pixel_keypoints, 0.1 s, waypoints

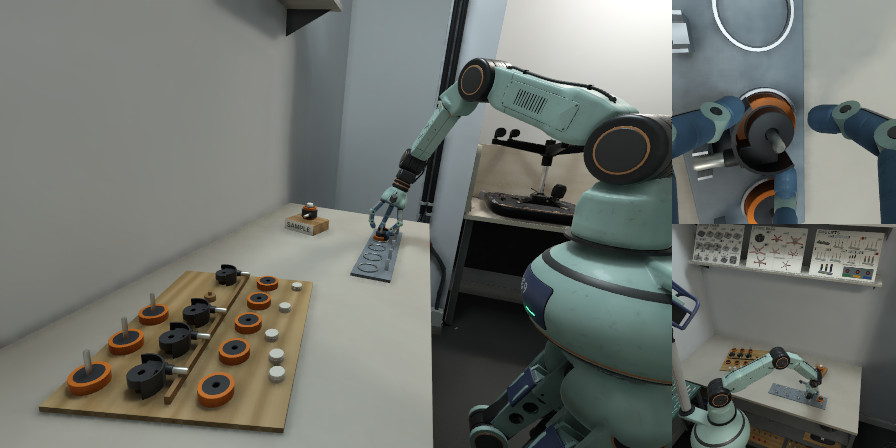R 158 13 1169, -42 89 17, -65 -42 63, 54, tips 0 -39 147, 23 13 144, -33 20 147. Base. Camera 391, 9 -95 -29

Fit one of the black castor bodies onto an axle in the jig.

R558456499552510496535496502t500494500i505503501m495503500 B500500500
